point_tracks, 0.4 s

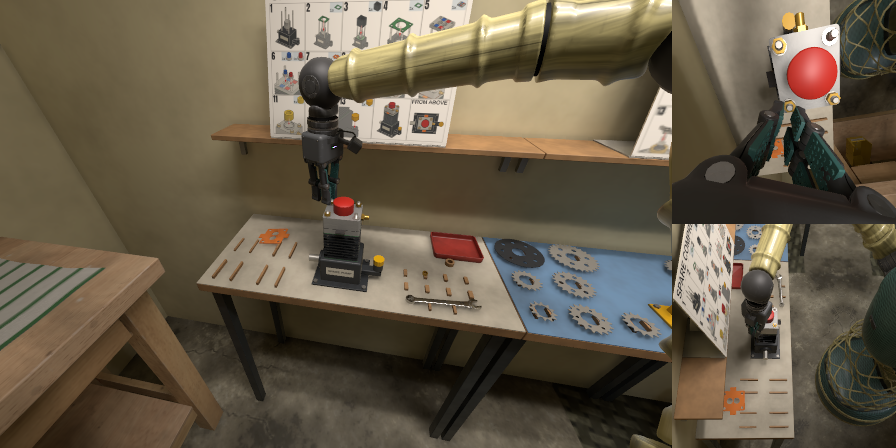R -28 -73 610, 0 82 57, -60 46 -65, 12. Camera 509, 0 -82 -57
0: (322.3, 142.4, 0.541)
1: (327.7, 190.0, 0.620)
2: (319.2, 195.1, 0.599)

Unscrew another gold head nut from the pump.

0: (321.2, 144.6, 0.529)
1: (322.3, 193.4, 0.606)
2: (322.6, 197.6, 0.589)
